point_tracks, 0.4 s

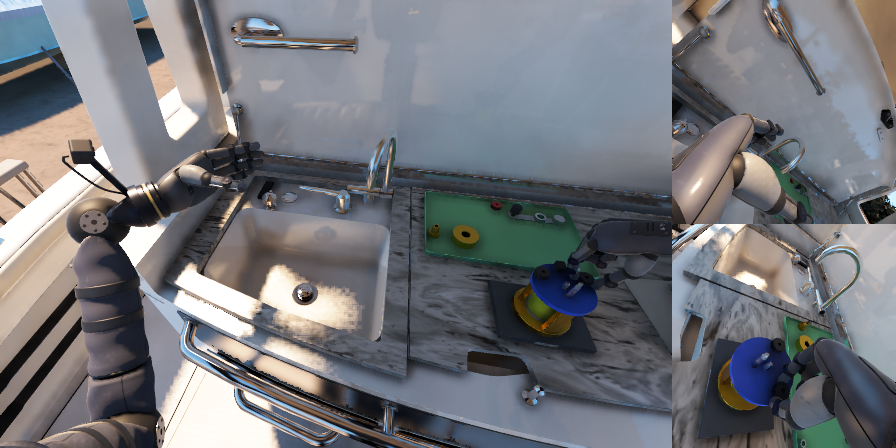R 421 91 504, 1 71 71, -80 -42 43, 7, tips 15 32 124, 16 63 124, 7 44 67, -10 40 59, -21 40 54. L -145 -94 490, 100 -6 -4, 1 66 -75, 96, tips 15 12 123, 21 -106 124, 4 -106 125, -13 -107 122, -28 -104 102. Base. Camera 542, 0 -70 -72
0: (637.0, 227.5, 0.419)
1: (595.8, 281.3, 0.499)
2: (577.4, 273.4, 0.510)
3: (0.015, 0.032, 0.124)
4: (0.016, 0.063, 0.124)
5: (0.007, 0.044, 0.067)
6: (-0.010, 0.040, 0.059)
7: (-0.021, 0.040, 0.054)
10: (174.2, 170.3, 0.495)
11: (237.9, 185.5, 0.447)
12: (253.0, 148.3, 0.534)
13: (0.015, 0.012, 0.123)
14: (0.021, -0.106, 0.124)
15: (0.004, -0.106, 0.125)
16: (-0.013, -0.107, 0.122)
17: (-0.028, -0.104, 0.102)
base: (0.000, 0.000, 0.000)

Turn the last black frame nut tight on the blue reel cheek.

0: (637.1, 227.0, 0.420)
1: (591.3, 281.5, 0.499)
2: (581.5, 271.8, 0.512)
3: (0.017, 0.038, 0.122)
4: (0.016, 0.059, 0.123)
5: (0.007, 0.045, 0.064)
6: (-0.010, 0.042, 0.057)
7: (-0.021, 0.040, 0.052)
10: (174.5, 170.2, 0.496)
11: (238.2, 185.4, 0.448)
12: (253.1, 148.3, 0.535)
